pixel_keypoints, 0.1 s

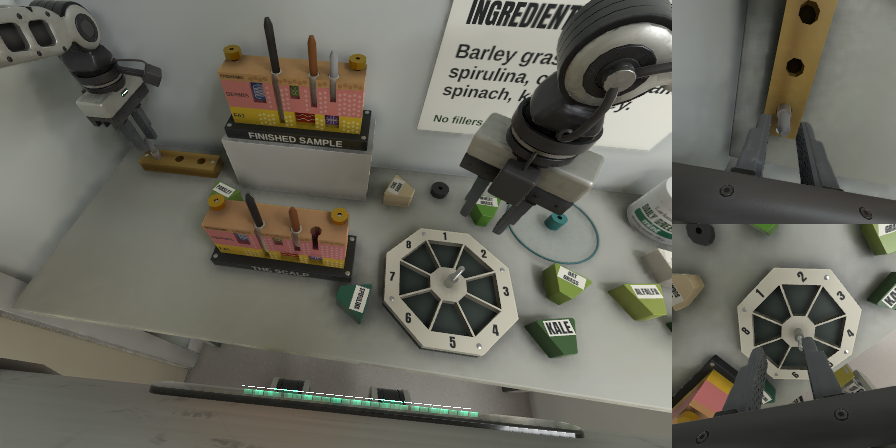R 198 -12 382, 0 54 84, 78 52 -34, 35. L -394 -175 597, 0 54 84, -14 83 -53, 26. Base. Head 5 57. Camera 480, 0 -54 -84

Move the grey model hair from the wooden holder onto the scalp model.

R700381500 L275298517307390514318367514
